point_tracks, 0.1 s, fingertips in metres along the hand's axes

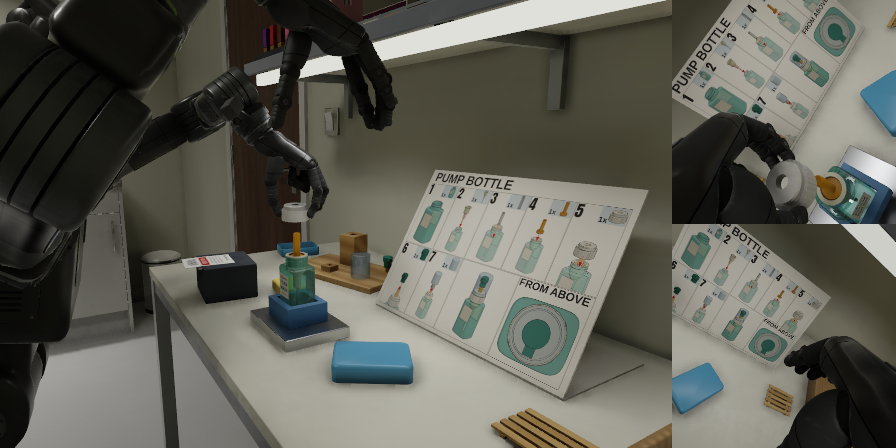R -10 -119 553, 0 98 19, 92 -8 39, 96, tips 15 -12 123, 21 106 124, 4 106 125, -13 107 122, -28 104 102. L -71 -25 850, 0 98 20, -100 1 -2, 39, tips 15 -19 124, 24 -74 125, 6 -74 125, -10 -42 56, -22 -42 51. Base. Camera 347, -1 -98 -19
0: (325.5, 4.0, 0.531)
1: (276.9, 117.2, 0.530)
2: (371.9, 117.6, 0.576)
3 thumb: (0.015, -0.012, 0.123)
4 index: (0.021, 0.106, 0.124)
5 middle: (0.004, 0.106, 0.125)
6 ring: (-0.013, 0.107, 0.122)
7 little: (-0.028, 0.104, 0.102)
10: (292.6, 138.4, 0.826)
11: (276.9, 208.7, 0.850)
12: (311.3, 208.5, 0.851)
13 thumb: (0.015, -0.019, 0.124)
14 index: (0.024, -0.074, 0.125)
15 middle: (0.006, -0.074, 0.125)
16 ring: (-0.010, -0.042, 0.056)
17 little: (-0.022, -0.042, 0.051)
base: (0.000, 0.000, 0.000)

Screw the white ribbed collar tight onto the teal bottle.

0: (325.7, 4.3, 0.531)
1: (277.3, 117.4, 0.531)
2: (372.2, 117.7, 0.577)
10: (292.0, 152.7, 0.816)
11: (280.3, 223.5, 0.839)
12: (306.4, 223.5, 0.839)
13 thumb: (0.016, -0.039, 0.120)
14 index: (0.023, -0.063, 0.123)
15 middle: (0.006, -0.064, 0.122)
16 ring: (-0.010, -0.042, 0.057)
